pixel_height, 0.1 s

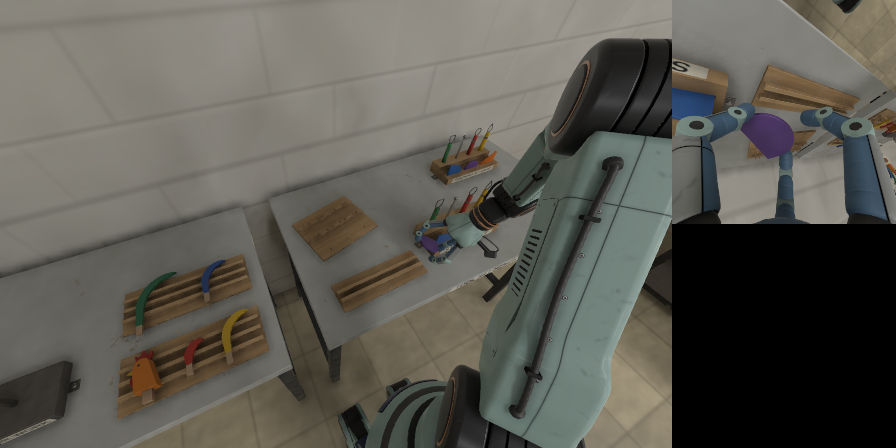R 270 611 424, -49 87 5, -81 -43 -39, 64, tips 0 -45 146, 26 15 144, -38 25 147. Base. Camera 720, 0 76 64, 100 0 0

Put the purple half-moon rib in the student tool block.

R438242124491526525485t500511498i499500500m509484497 B500500500
